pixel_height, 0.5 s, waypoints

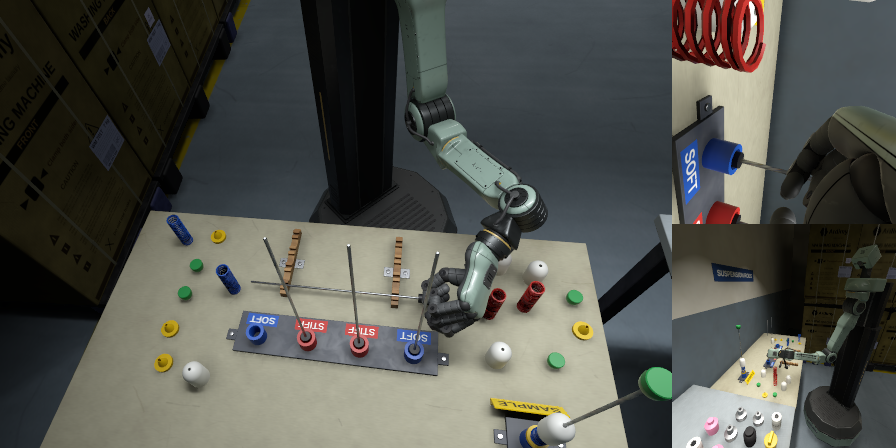R 103 773 316, -86 50 -5, 3 -4 -100, 2, tips 22 41 129, 24 72 131, 8 52 89, -13 49 79. Base. Camera 888, -7 83 56, 100 8 0

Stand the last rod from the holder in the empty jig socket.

R394290083501507435501t500500500i500500500m500500500r500500500 B500500500
